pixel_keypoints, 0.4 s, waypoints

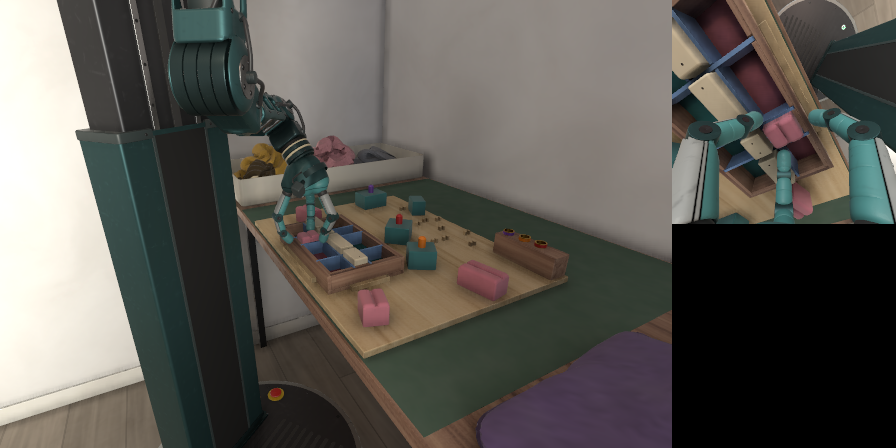R -58 17 792, 2 93 37, -83 -19 52, 60, tips 0 -37 152, 36 21 153, -31 18 152. Base. Camera 374, -2 -93 -37

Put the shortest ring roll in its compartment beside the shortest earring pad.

R469425498484513503459503494t500507498i490495498m508495498 B500500501
